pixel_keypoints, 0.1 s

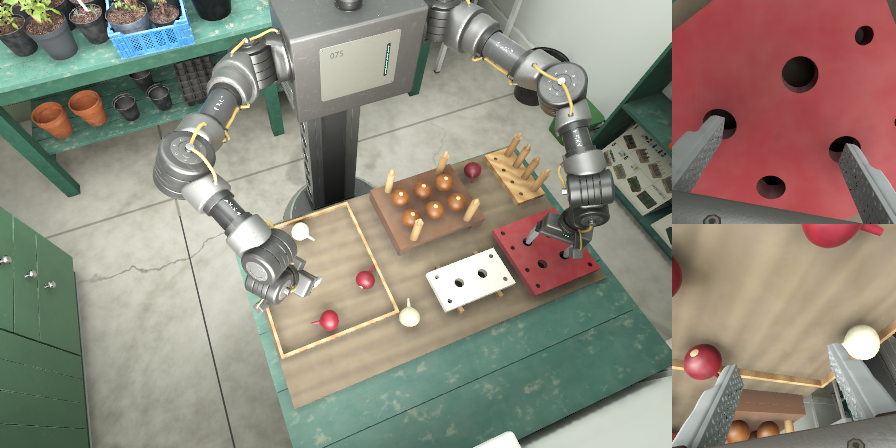R -79 121 999, 25 3 97, -86 -44 24, 68. L 589 60 1115, 0 48 88, -91 -35 20, 92. Base. Camera 1068, 0 -48 -88

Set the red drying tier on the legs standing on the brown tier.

R449578500 L730503508 B500500500
